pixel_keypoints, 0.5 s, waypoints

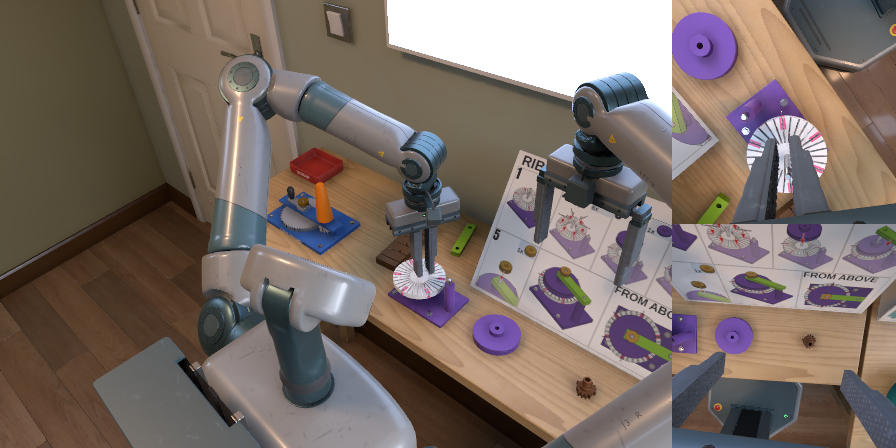R 377 46 933, 11 77 63, 64 43 -64, 128. L 173 85 1191, 11 77 63, -96 26 -14, 13. Camera 944, -11 -77 -63

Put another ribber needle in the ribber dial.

R753451500700512500786578500 L565445563562519556573508563
